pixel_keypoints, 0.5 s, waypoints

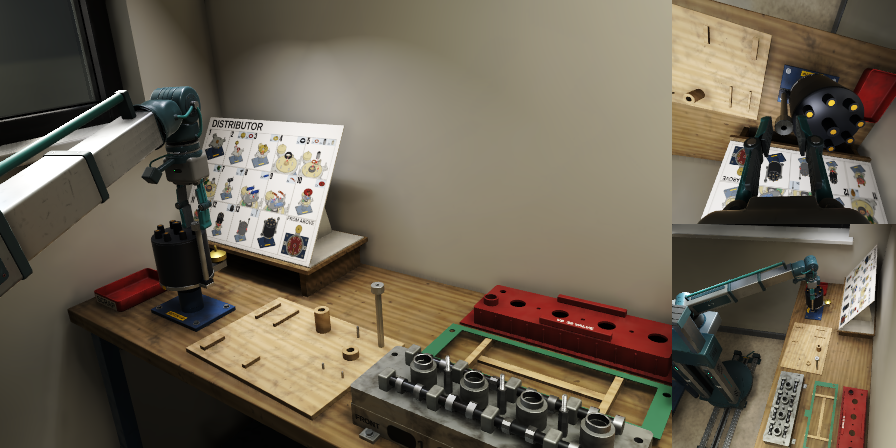R -280 -7 1143, 8 94 34, -91 -7 42, 30. Base. Camera 587, -8 -94 -34

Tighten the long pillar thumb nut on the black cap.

R350406500369487525350499474
